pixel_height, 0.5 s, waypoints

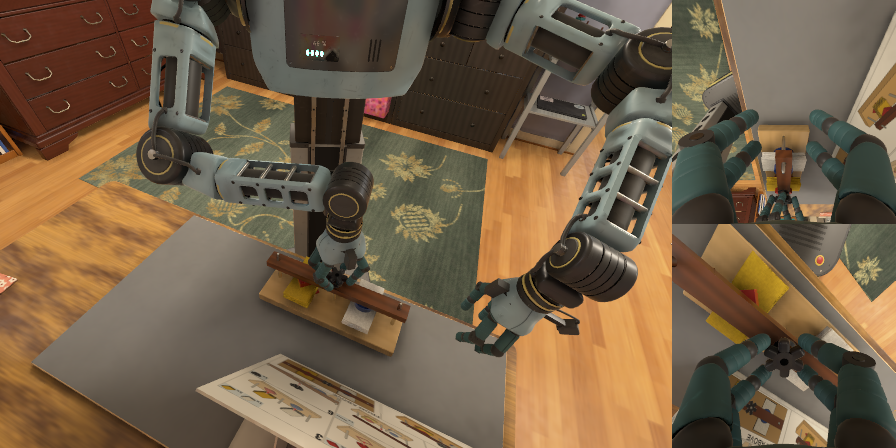R 43 522 356, 0 100 0, 95 0 33, 26, tips 19 -21 131, 19 22 131, -19 22 131, -19 -21 131. L 285 505 252, -23 97 10, -40 0 -92, 49, tips 19 32 131, 19 -32 131, -19 -32 131, -19 32 131. Base. Camera 651, 6 72 69, 100 -8 0

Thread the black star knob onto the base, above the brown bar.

R336274127500461500521t500490500i500510500m500510500r500489500 L473324146500500500501t500501500i500500500m500500500r500501500 B501500500
